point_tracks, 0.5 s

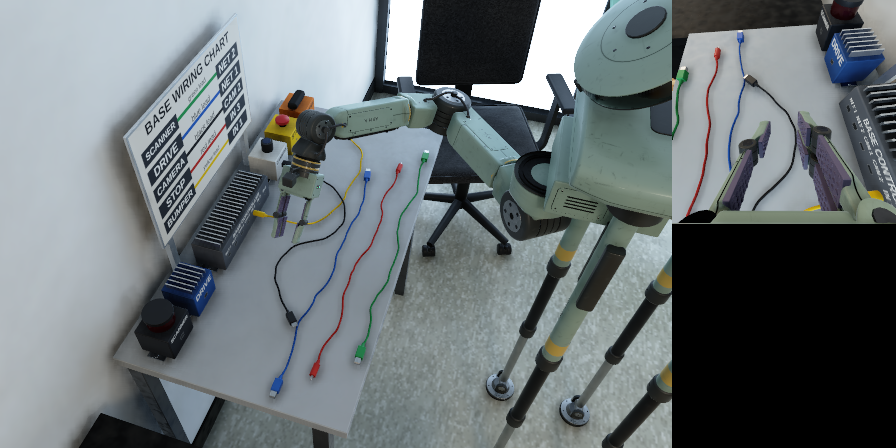R -109 19 1316, -26 95 19, -91 -31 28, 34. Base. Camera 1093, 0 -67 -74
0: (300.4, 180.6, 1.293)
1: (297.5, 235.0, 1.308)
2: (276.6, 227.5, 1.324)
base: (0.000, 0.000, 0.000)

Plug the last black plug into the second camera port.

0: (284.2, 207.9, 1.243)
1: (295.8, 262.7, 1.262)
2: (271.1, 261.8, 1.264)
